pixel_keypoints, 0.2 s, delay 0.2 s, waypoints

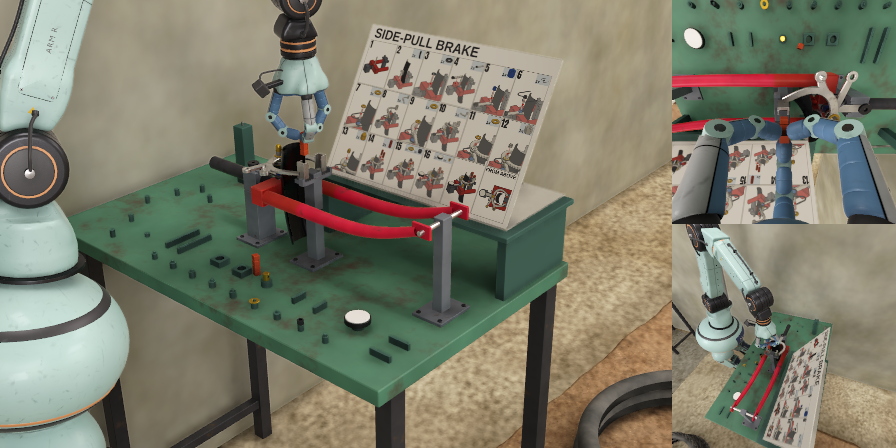R -56 -145 1662, 4 90 43, -29 -41 87, 8, tips 0 -12 132, 11 6 132, -11 6 131. Base. Camera 826, -3 -90 -43

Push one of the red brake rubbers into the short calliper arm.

R462277500468380502464374498t500514489i480489482m519489483 B500500500
